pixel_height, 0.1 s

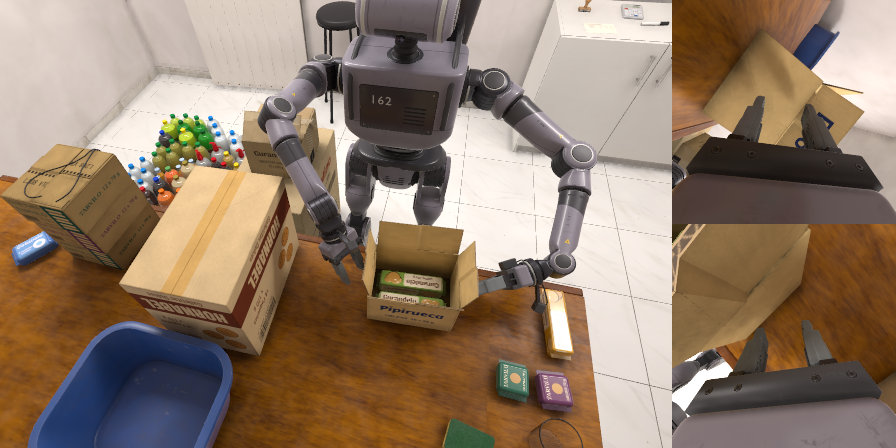R -7 881 513, 31 89 -32, -71 0 -70, 49. L 301 870 446, -96 20 -19, -10 -88 -46, 53. Camera 970, -5 79 61, 100 6 0

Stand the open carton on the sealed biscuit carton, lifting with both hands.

R353277089499500500500 L468290085500496500500
